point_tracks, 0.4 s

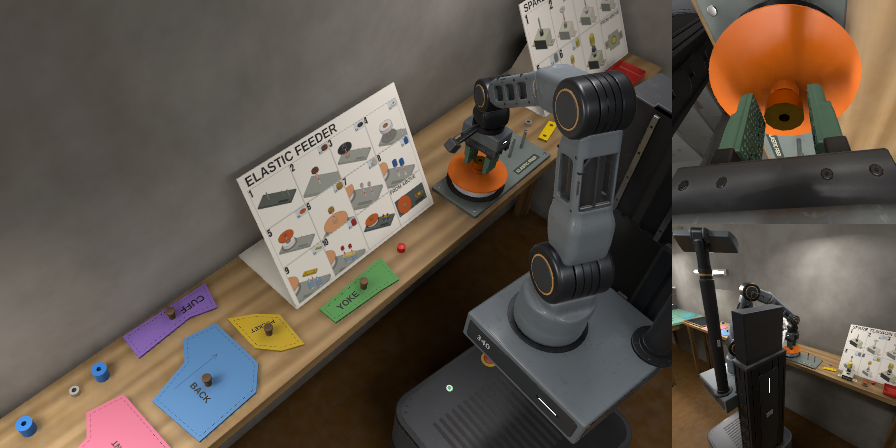R 327 -143 1479, 0 66 75, -69 -54 48, 40. Base. Camera 1906, 0 -66 -75
0: (488.7, 118.3, 1.389)
1: (490.0, 166.4, 1.464)
2: (468.7, 153.3, 1.493)
base: (0.000, 0.000, 0.000)

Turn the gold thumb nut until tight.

0: (488.7, 118.3, 1.389)
1: (482.8, 162.0, 1.474)
2: (475.7, 157.6, 1.484)
